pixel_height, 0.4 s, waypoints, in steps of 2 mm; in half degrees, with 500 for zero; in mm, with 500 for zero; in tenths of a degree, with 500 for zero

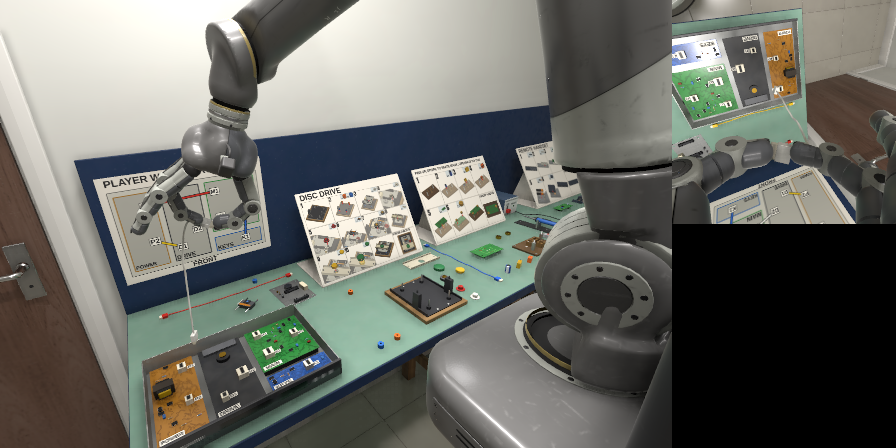R -234 200 530, -38 93 2, -88 -35 -33, 15, tips 0 -22 159, 30 94 176, 0 16 160, -30 95 176. Base. Camera 1380, -2 37 93, 100 5 0

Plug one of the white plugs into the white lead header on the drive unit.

R205223590500500500486t500508496i500501500m500489495r500500500
